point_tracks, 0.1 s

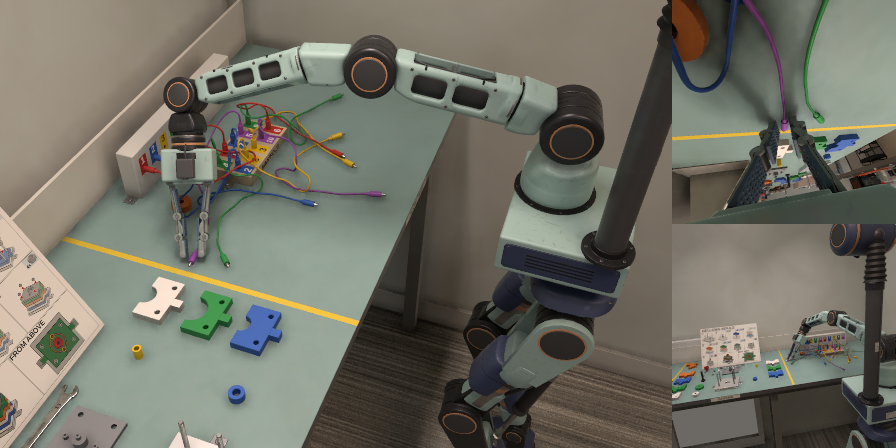R -271 41 1394, 2 100 9, 100 -2 2, 20. Base. Camera 1928, 0 -74 -68
0: (189.1, 181.3, 1.383)
1: (180.9, 245.1, 1.394)
2: (202.4, 244.6, 1.394)
base: (0.000, 0.000, 0.000)

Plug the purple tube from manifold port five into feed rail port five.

0: (190.4, 181.8, 1.384)
1: (181.1, 245.4, 1.395)
2: (202.4, 245.3, 1.395)
